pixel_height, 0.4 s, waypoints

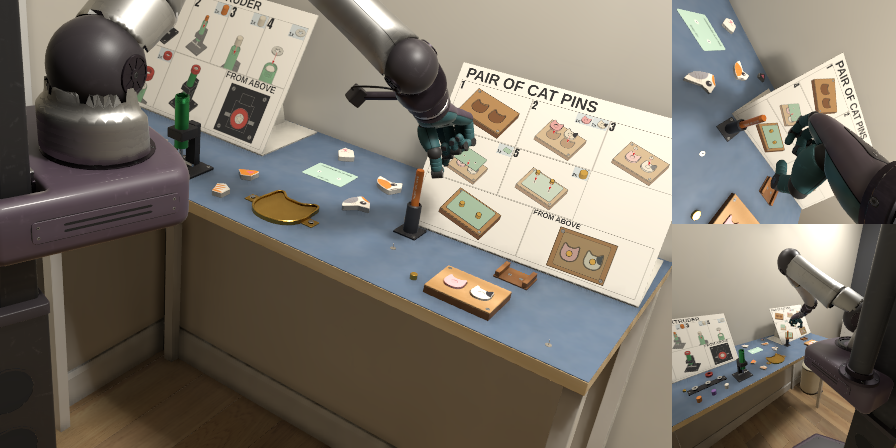R 236 529 1212, 33 94 -9, 33 -3 94, 14, tips 17 26 106, 17 68 107, 6 44 74, -10 40 66, -21 39 59. Base. Camera 675, 5 47 88, 99 -11 0

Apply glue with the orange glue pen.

R423167125491492483501t500500499i500500500m500500500r500500501l500500501
